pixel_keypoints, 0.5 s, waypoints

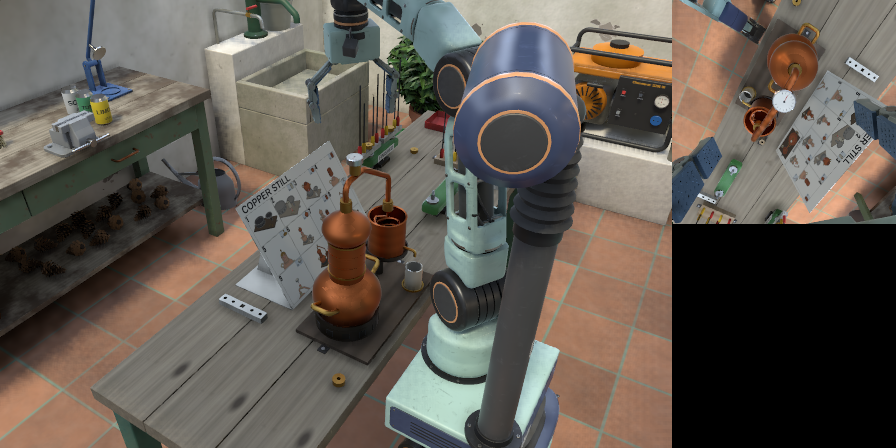R 36 -218 1165, 4 82 58, -97 16 -16, 138. Base. Camera 1787, -2 -82 -57

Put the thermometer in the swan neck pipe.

done
